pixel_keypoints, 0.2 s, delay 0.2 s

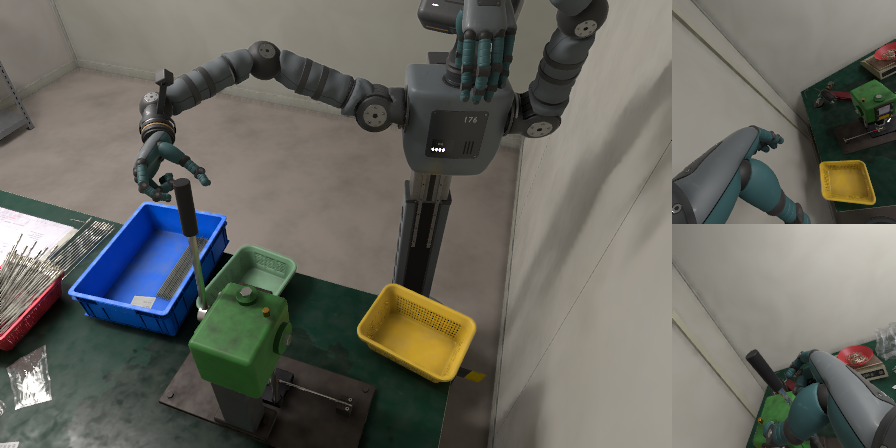R -263 -58 797, 74 67 -13, -55 47 -69, 44, tips 15 4 124, 16 82 115, 6 43 75, -10 40 66, -22 39 60. L 206 -236 737, 0 72 69, 7 -69 72, 96, tips 15 12 123, 21 -106 124, 4 -106 125, -13 -107 122, -28 -104 102. Camera 1007, 0 -73 -69

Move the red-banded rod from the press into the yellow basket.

R342414557392479576378493598t502520483i502483493m500500500r500500500l500500500 L643161500622256500632305500
